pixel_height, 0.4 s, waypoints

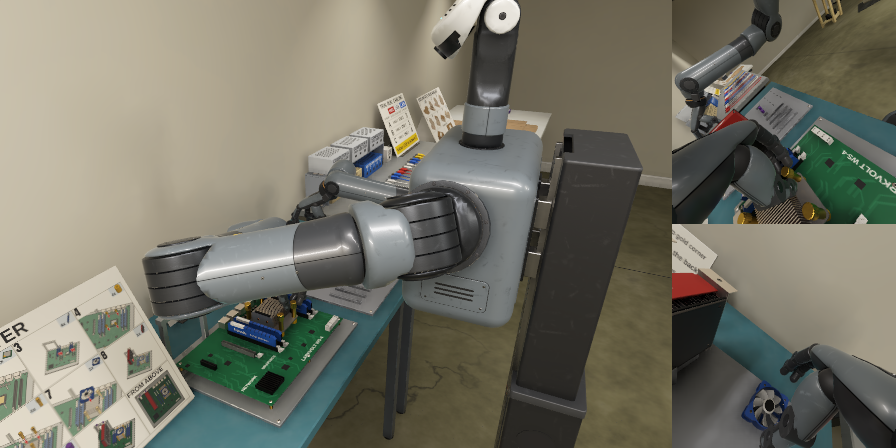R -84 647 1331, 0 100 -1, -89 0 45, 76, tips 17 0 123, 28 93 125, 6 93 125, -13 41 67. L -103 623 900, -2 100 0, -62 -2 -78, 15, tips 17 -31 123, 25 -63 125, 6 -62 125, -14 -43 56. Base. Camera 702, 0 43 90, 100 0 0

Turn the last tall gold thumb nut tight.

R309228055500500500501t500500501i500500500m500500500 L292300080507445512499t500500500i500501500m500501499r500500500 B500500500
